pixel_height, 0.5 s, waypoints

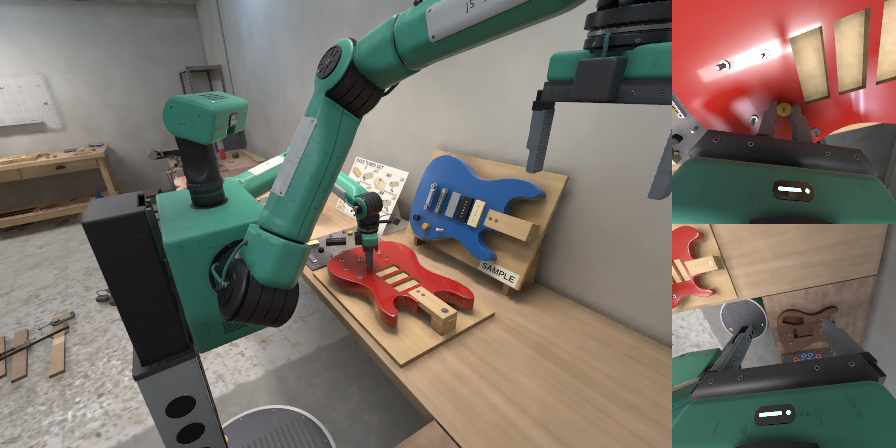R 271 113 345, 0 100 0, 49 0 -87, 110. L 75 573 932, 0 100 0, 2 0 -100, 21. Base. Camera 655, -3 41 91, 100 6 0

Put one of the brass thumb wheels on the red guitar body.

R589171543500500500500 L368262081500554500479 B500500500
